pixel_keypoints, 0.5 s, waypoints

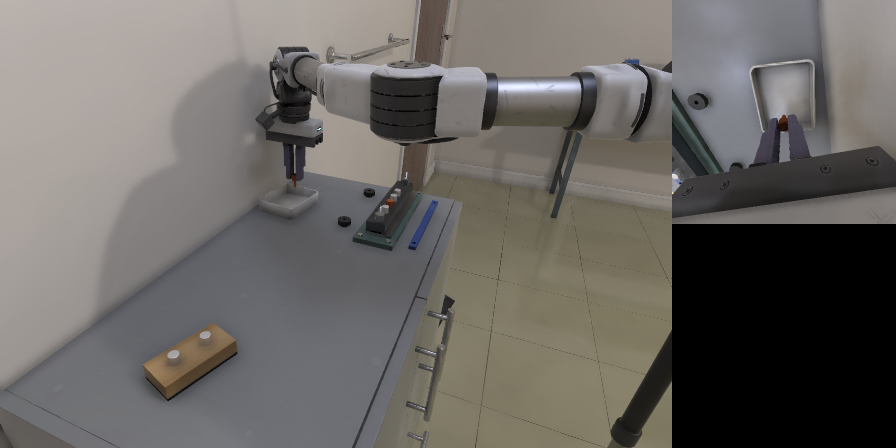R -89 -110 917, -3 88 48, -92 -21 33, 12. Base. Camera 419, 3 -88 -48

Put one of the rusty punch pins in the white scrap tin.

R458368522463448522455446518 B500500500
